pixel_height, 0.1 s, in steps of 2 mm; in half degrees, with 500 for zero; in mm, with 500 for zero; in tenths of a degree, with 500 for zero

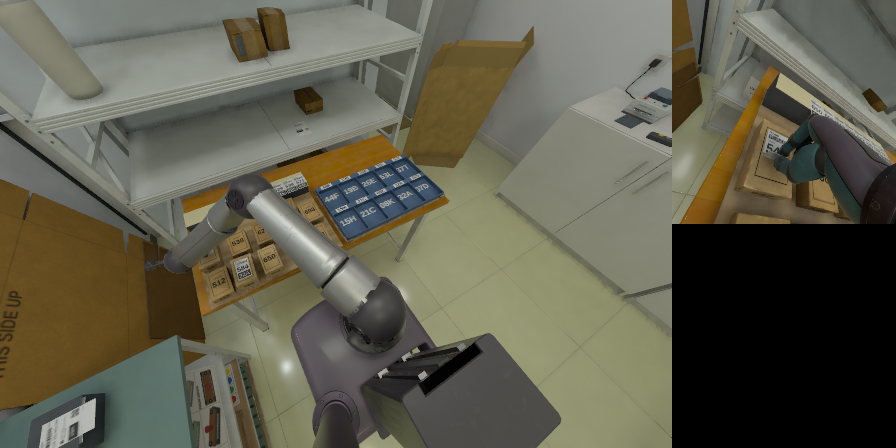R -509 791 395, -5 100 9, -32 -10 94, 0, tips 15 38 124, 17 50 125, 6 44 68, -10 41 61, -21 40 55. Base. Camera 1618, 0 83 56, 100 0 0

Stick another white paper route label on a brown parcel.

R204252414501487499501t500502499i500500499m500500501r500500500l500500500 B500500500
